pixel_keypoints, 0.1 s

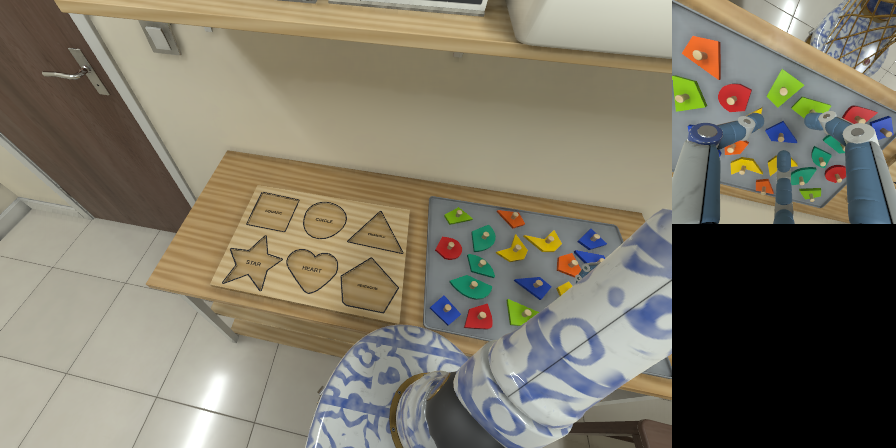R 544 163 640, -1 58 82, -95 -26 17, 53, tips 0 -34 146, 30 18 146, -30 17 146. Base. Camera 1527, 0 -57 -82

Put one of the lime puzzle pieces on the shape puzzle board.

R817577540783621531756603537t500512500i490494500m510494500 B500500500
